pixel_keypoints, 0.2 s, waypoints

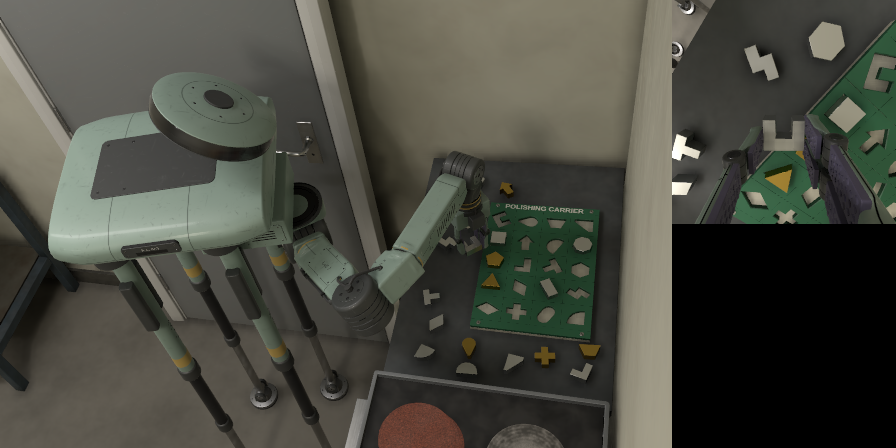R 311 41 1857, 19 62 76, 89 -44 14, 39. Base. Camera 1578, -19 -62 -76

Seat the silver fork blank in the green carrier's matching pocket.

R636465505627518507649511501 B500500500
